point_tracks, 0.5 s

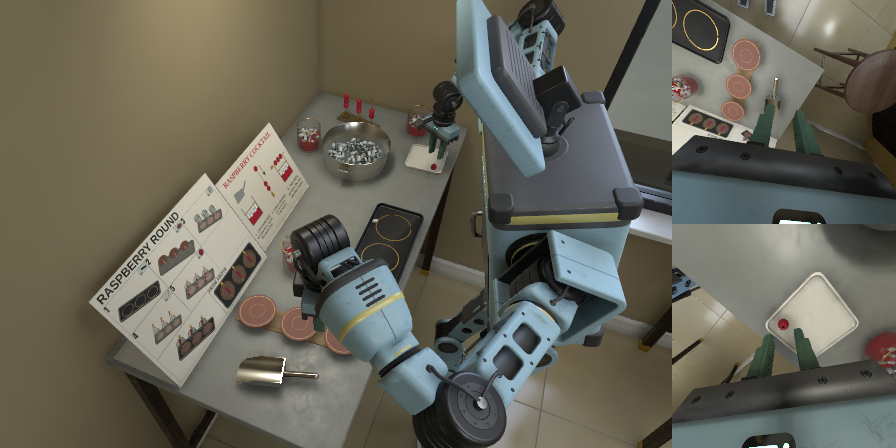R 325 -233 1628, -2 68 73, -60 -59 54, 29. L -27 169 914, -1 67 74, -14 73 -67, 27. Base. Camera 1970, 1 -68 -74
0: (441.6, 120.5, 1.540)
1: (440.6, 155.2, 1.614)
2: (430.0, 147.4, 1.641)
10: (319.7, 276.6, 0.826)
11: (318.3, 327.0, 0.898)
12: (322.5, 304.8, 0.930)
base: (0.000, 0.000, 0.000)

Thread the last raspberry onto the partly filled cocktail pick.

0: (440.5, 125.8, 1.555)
1: (439.6, 159.9, 1.629)
2: (429.2, 152.2, 1.656)
10: (319.7, 276.5, 0.826)
11: (318.3, 327.0, 0.899)
12: (322.5, 304.8, 0.930)
